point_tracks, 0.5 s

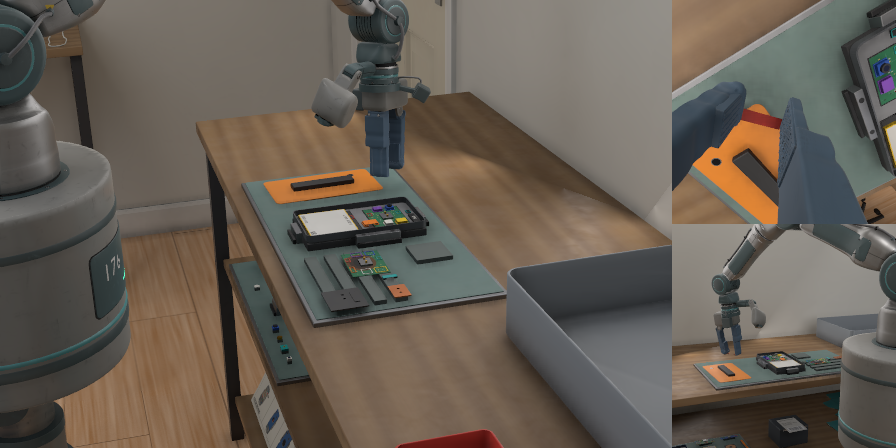R 76 -93 1892, 3 97 25, -52 23 -82, 34. Base. Camera 706, -4 -92 -39
0: (379.0, 97.2, 1.863)
1: (387.8, 165.0, 1.915)
2: (372.3, 170.9, 1.870)
base: (0.000, 0.000, 0.000)

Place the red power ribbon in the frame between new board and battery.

0: (382.0, 100.6, 1.843)
1: (393.5, 171.6, 1.881)
2: (363.9, 172.5, 1.864)
